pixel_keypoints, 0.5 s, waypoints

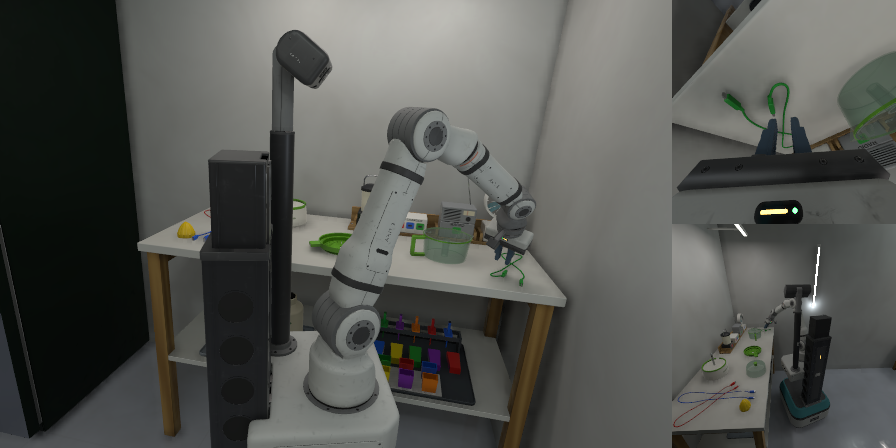R 482 98 1111, 16 68 71, -74 -39 55, 19. Base. Camera 452, 6 -95 -30

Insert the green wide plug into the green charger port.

R667518508 B500500500
